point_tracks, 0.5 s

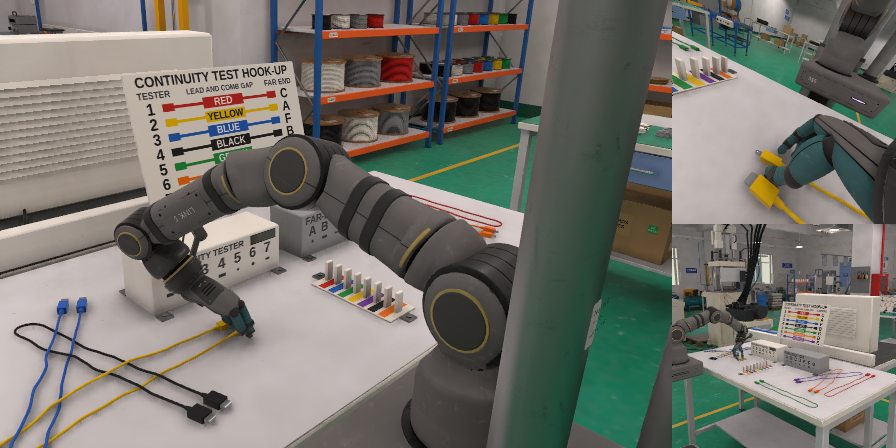R -154 168 949, 24 72 65, 77 26 -58, 12, tips 13 22 105, 13 57 105, 5 37 63. Base. Camera 525, 3 -93 -37
0: (211.0, 278.4, 0.871)
1: (232.7, 323.5, 0.959)
2: (246.3, 330.8, 0.940)
3: (0.013, 0.022, 0.105)
4: (0.013, 0.057, 0.105)
5: (0.005, 0.037, 0.063)
base: (0.000, 0.000, 0.000)

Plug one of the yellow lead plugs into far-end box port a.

0: (210.6, 277.9, 0.872)
1: (234.6, 324.0, 0.957)
2: (245.4, 329.7, 0.942)
3: (0.013, 0.027, 0.105)
4: (0.013, 0.053, 0.105)
5: (0.005, 0.036, 0.063)
